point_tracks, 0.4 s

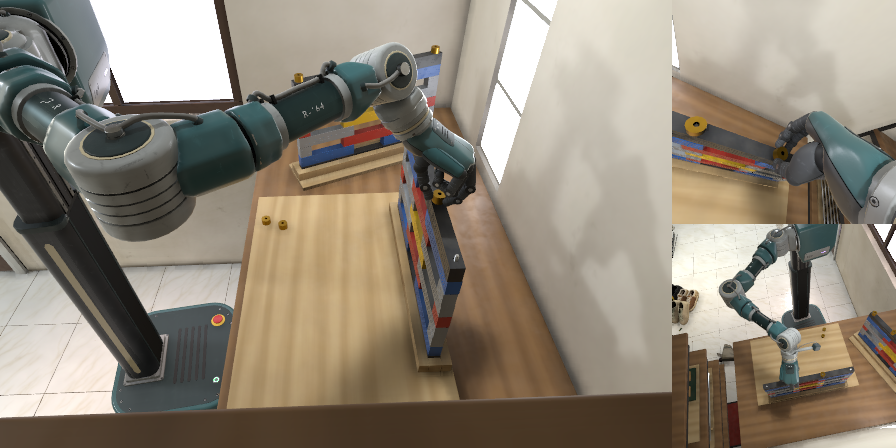R 164 -48 684, 1 71 70, 98 13 -14, 14, tips 15 33 123, 24 62 125, 6 61 125, -10 39 58, -21 39 53. Base. Camera 743, -2 -72 -70
0: (451.6, 127.3, 0.600)
1: (427.1, 191.5, 0.687)
2: (448.6, 194.0, 0.682)
3: (0.015, 0.033, 0.123)
4: (0.024, 0.062, 0.125)
5: (0.006, 0.061, 0.125)
6: (-0.010, 0.039, 0.058)
7: (-0.021, 0.039, 0.053)
base: (0.000, 0.000, 0.000)

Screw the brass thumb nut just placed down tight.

0: (452.3, 127.2, 0.600)
1: (434.8, 189.1, 0.691)
2: (443.3, 196.0, 0.678)
3: (0.017, 0.046, 0.119)
4: (0.023, 0.055, 0.123)
5: (0.006, 0.054, 0.122)
6: (-0.010, 0.041, 0.057)
7: (-0.021, 0.040, 0.052)
